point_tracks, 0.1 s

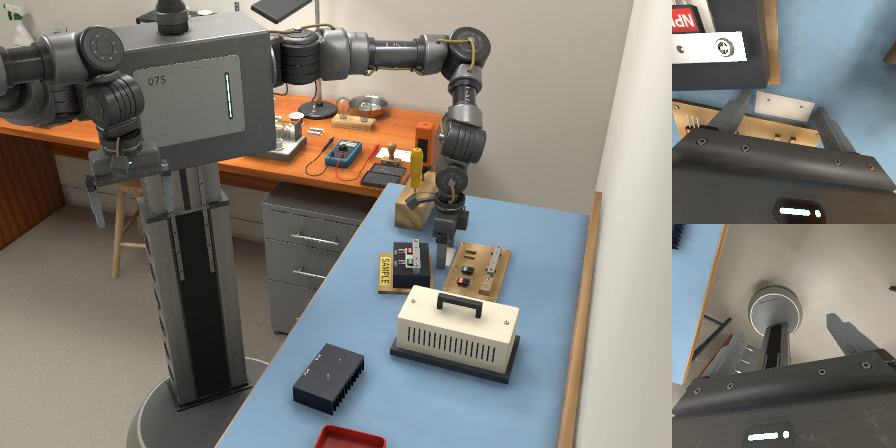R -356 -22 1253, 2 85 52, -91 23 -35, 110. L 256 67 1657, 2 85 52, 33 -50 80, 88. Base. Camera 941, -1 -85 -52
0: (122.4, 149.3, 1.190)
1: (170.3, 202.4, 1.276)
2: (96.5, 219.1, 1.230)
10: (447.9, 207.4, 1.594)
11: (449.1, 239.5, 1.700)
12: (439.5, 264.1, 1.613)
base: (0.000, 0.000, 0.000)

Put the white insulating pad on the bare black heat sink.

0: (122.4, 149.3, 1.190)
1: (170.3, 202.4, 1.276)
2: (96.5, 219.2, 1.230)
10: (448.1, 207.5, 1.594)
11: (449.1, 239.8, 1.700)
12: (439.6, 264.3, 1.614)
